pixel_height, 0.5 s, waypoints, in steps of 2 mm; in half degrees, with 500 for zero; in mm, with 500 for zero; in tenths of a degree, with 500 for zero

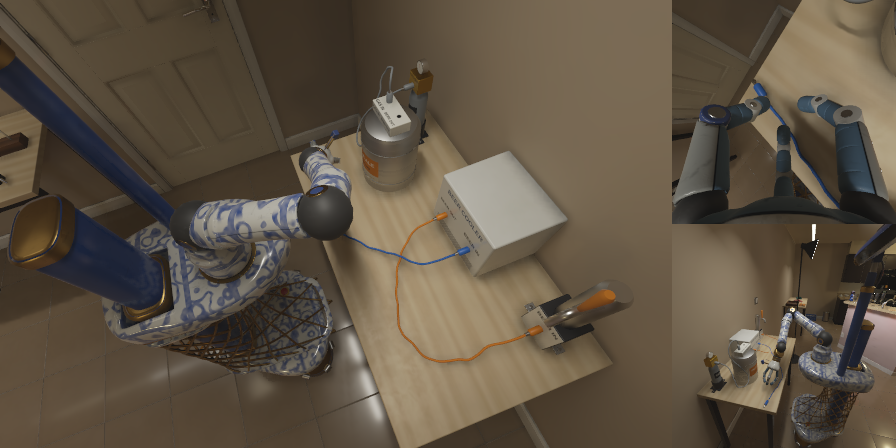R -141 856 725, -2 75 66, 37 62 -69, 37, tips 0 -27 146, 23 13 147, -24 13 147. Base. Camera 1760, -10 87 48, 99 11 0

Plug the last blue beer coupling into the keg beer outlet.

R311153440510509529501t500500500i500500500m500500500 B500500500
